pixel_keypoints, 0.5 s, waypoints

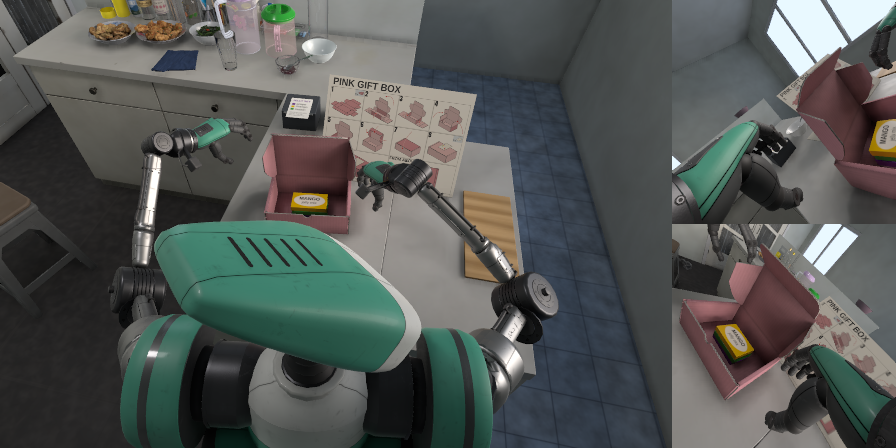R 85 -75 1019, -9 51 86, -38 -81 44, 64, tips 15 8 125, 21 86 125, 4 87 125, -12 88 121, -27 89 109. L -263 -204 1076, 37 26 89, -61 79 2, 65, tips 15 -7 124, 21 -87 125, 4 -87 125, -13 -88 122, -27 -88 110. Base. Camera 1672, 2 -64 -76

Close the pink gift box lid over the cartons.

R557372536548426551530383526t500499500i500500500m500500500r500500500l500500500 L385344507402397507422356507t500500500i500499500m500500500r500500500l500498499 B500500500
